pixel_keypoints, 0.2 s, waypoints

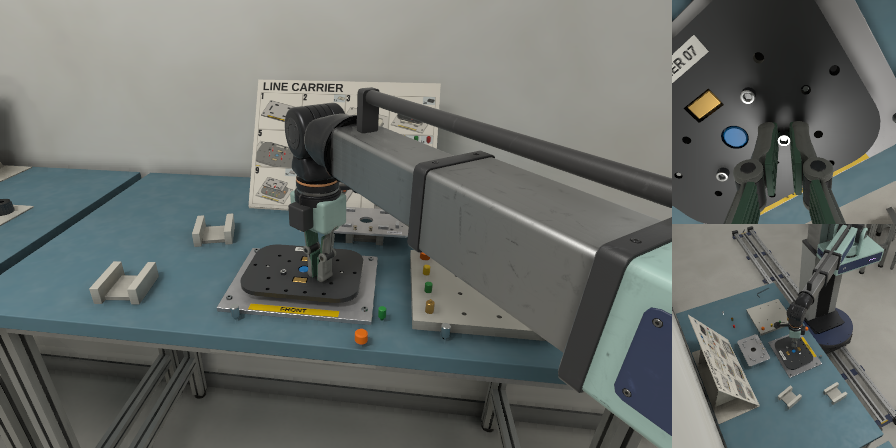R -26 73 698, 0 89 46, 74 31 -60, 9. Base. Camera 1279, 0 -89 -46

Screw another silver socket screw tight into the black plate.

R481465500482560500484570500 B500500500
